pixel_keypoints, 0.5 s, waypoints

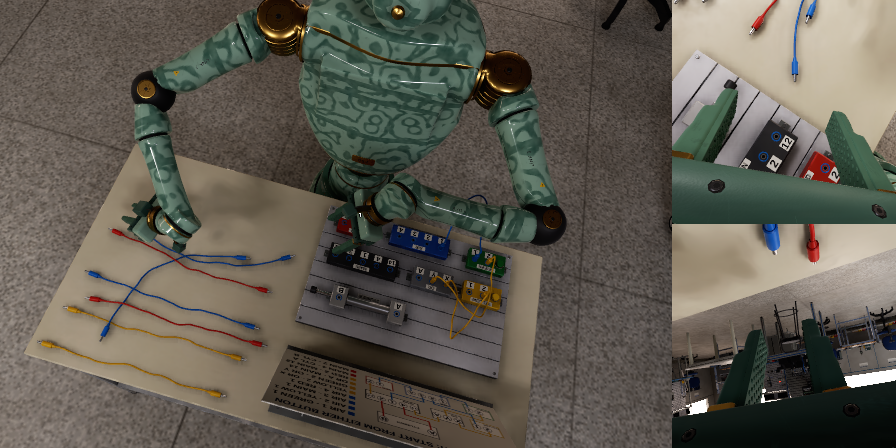R -506 -26 1255, -76 -12 63, -46 79 -41, 29. L 1 21 1154, -64 38 67, -12 -91 40, 71. Base. Camera 2083, 9 -42 -90

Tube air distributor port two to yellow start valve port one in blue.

R327510542308489539296511540 L535482500 B500500500
